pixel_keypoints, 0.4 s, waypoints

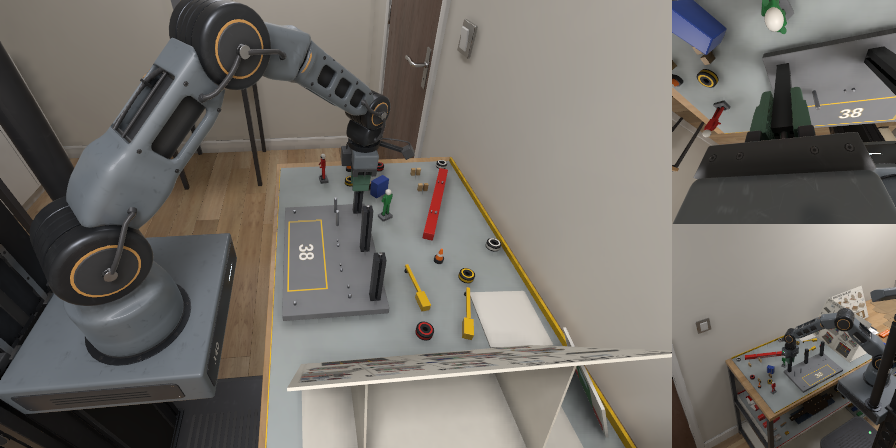R 58 -101 837, -3 72 69, 9 69 -72, 20. Base. Camera 609, 1 -74 -67

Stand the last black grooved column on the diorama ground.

R524371508521434497522441514 B500500499
